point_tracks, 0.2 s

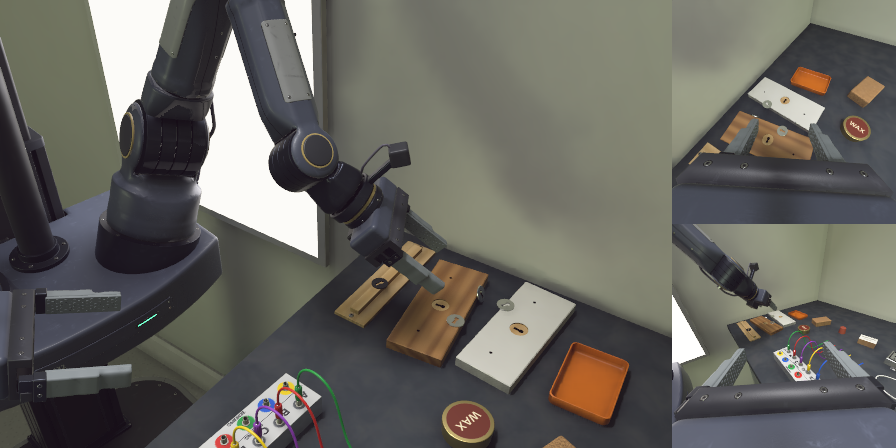R -224 113 677, 92 1 40, 34 49 -80, 110. L 129 51 884, 76 58 30, -16 62 -77, 72. Camera 675, -1 -81 -58
0: (-22.2, 343.1, 0.629)
1: (107.7, 298.2, 0.729)
2: (117.7, 378.7, 0.624)
10: (365.4, 208.3, 0.847)
11: (431.5, 285.6, 0.848)
12: (435.1, 239.2, 0.919)

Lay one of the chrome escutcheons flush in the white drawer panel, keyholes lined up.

0: (-22.0, 343.2, 0.629)
1: (107.8, 298.3, 0.729)
2: (117.9, 378.7, 0.624)
10: (381.7, 214.4, 0.842)
11: (451.3, 275.9, 0.867)
12: (445.4, 246.3, 0.914)
